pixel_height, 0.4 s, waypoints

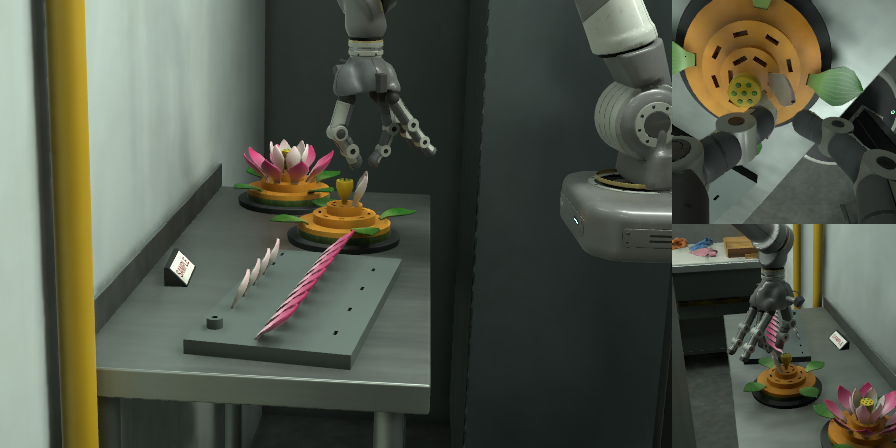R 61 373 1951, 2 100 2, 89 -3 45, 13, tips 0 -20 176, 30 119 162, 0 17 179, -30 115 165. Base. Camera 527, 1 25 97, 100 -2 0

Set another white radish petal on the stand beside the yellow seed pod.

R324167158500541499499i500505496m500500500r500507494 B500500500
